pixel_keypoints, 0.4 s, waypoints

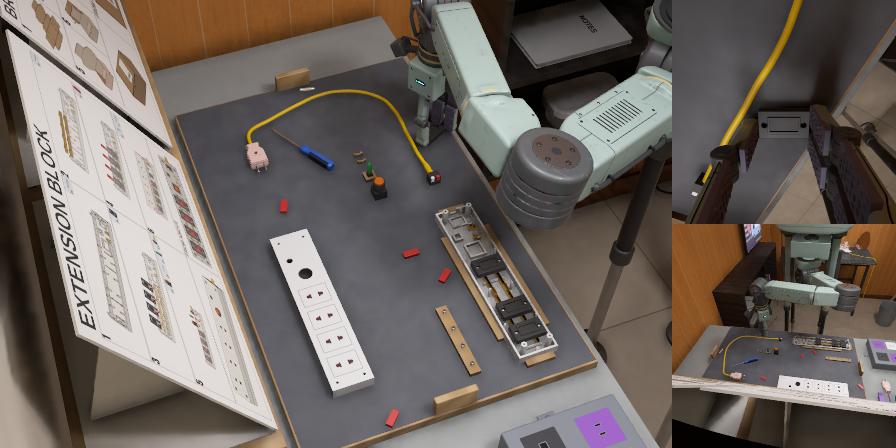R 158 -159 1551, 3 65 76, 66 -58 47, 43. Base. Camera 1124, -2 -65 -76

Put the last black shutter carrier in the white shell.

R601257493586358494608330492 B500500500
